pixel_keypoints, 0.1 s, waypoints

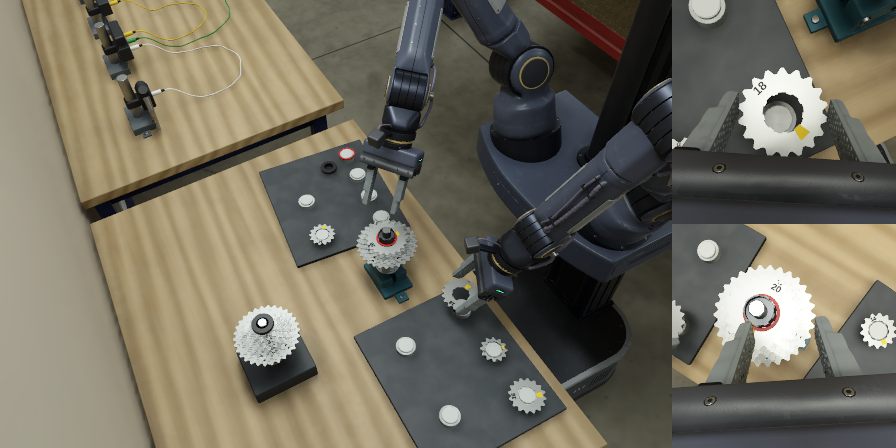R 89 -42 1189, -19 90 39, -88 -33 35, 50. L 250 134 1197, -46 53 71, 4 -79 62, 74. Base. Camera 1123, -8 -62 -78

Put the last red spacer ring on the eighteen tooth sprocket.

R554352559544441561520412571 L640490434605509444600563448 B500500500
